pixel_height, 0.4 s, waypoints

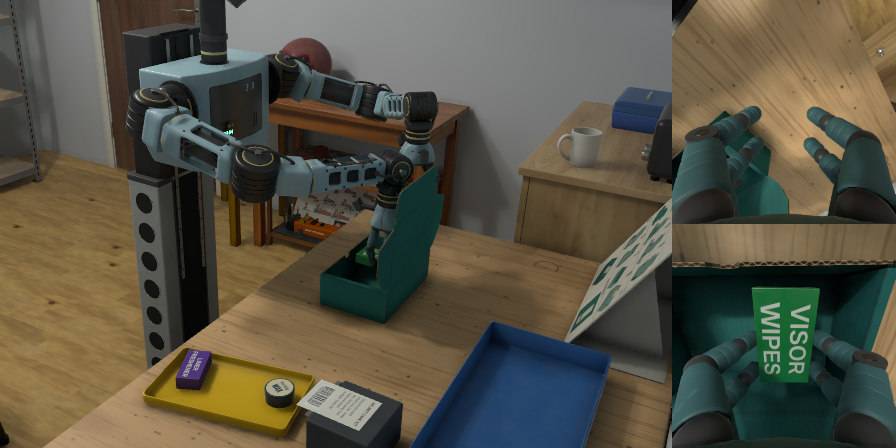R 134 731 1414, -1 100 0, 48 1 88, 48, tips 19 -31 131, 19 33 131, -19 32 131, -19 -32 131. L 211 648 1607, 1 100 0, 93 -1 36, 44, tips 19 30 131, 19 -30 132, -19 -30 131, -19 30 131. Base. Camera 798, 1 42 91, 100 -3 0

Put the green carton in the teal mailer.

R385273025500499499485t500508498i500487498m500487497r500512498 L413191151500500500501t500500500i500500500m500500500r500500500
